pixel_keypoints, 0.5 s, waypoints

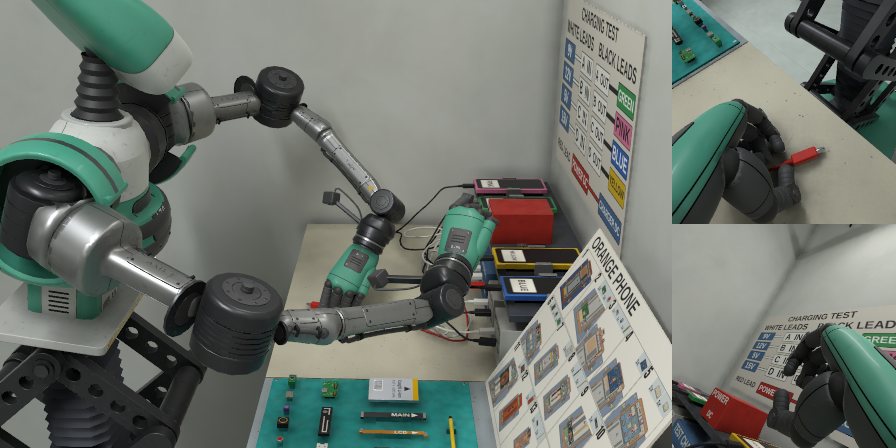R 218 4 1362, 38 -4 92, 14 -99 -10, 7, tips 17 31 106, 18 63 107, 6 43 74, -10 40 66, -21 39 60. L -15 159 1550, -30 79 54, 37 -43 82, 6, tips 17 -32 106, 18 -63 108, 6 -43 74, -10 -40 66, -22 -39 59. Base. Camera 714, -2 -93 -36

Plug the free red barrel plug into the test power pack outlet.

R613508500630516500633488500i501500500m500500500r500500500l500500500 L510555501493624499489632502t500495500i501505500m500500500r500500500l500500500 B500500500
